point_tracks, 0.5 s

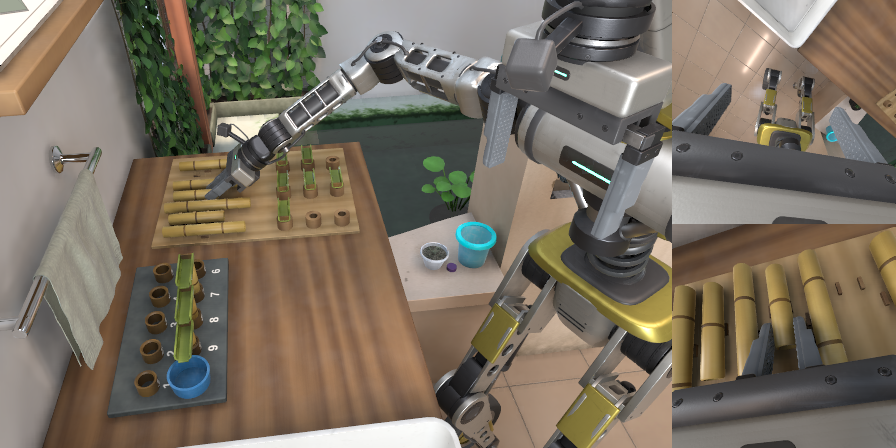R -286 -74 1229, -75 55 36, -9 -63 77, 23. L 181 -34 457, 1 77 64, -53 -53 66, 110. Base. Camera 748, -2 -77 -64
0: (246.9, 159.5, 1.186)
1: (210.1, 196.1, 1.213)
2: (211.7, 185.4, 1.245)
10: (585.5, 45.2, 0.381)
11: (490.8, 149.3, 0.500)
12: (612.0, 223.3, 0.415)
base: (0.000, 0.000, 0.000)

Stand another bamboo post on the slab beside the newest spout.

0: (244.8, 143.9, 1.163)
1: (209.3, 181.8, 1.194)
2: (209.9, 174.4, 1.217)
